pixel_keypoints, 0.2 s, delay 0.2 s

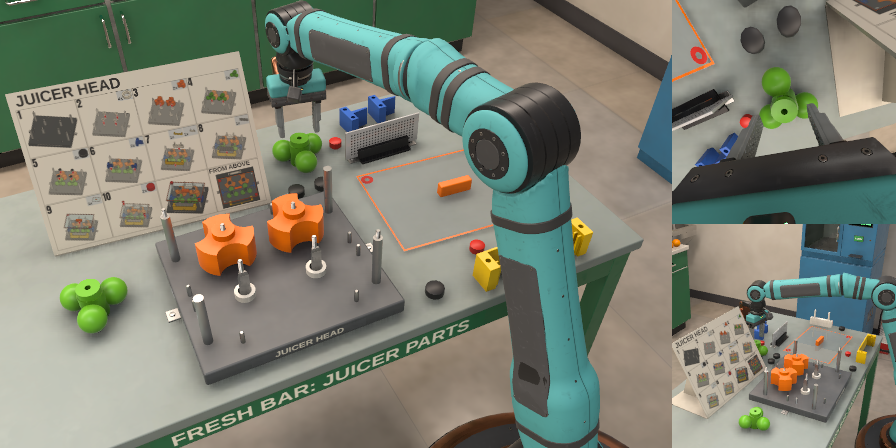R -77 -200 1381, 1 73 68, -97 18 -18, 62. Base. Camera 884, -1 -73 -68

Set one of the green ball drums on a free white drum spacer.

R459284503481354503443363503 B500500500
